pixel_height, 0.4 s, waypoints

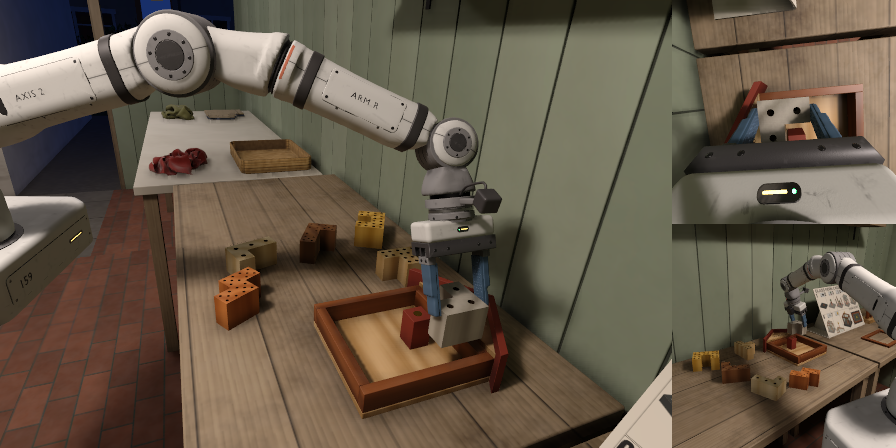R 190 329 488, 13 93 -35, -94 0 -35, 70. Camera 459, 2 40 92, 100 -4 0

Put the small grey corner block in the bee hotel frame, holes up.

R455309117500500500491
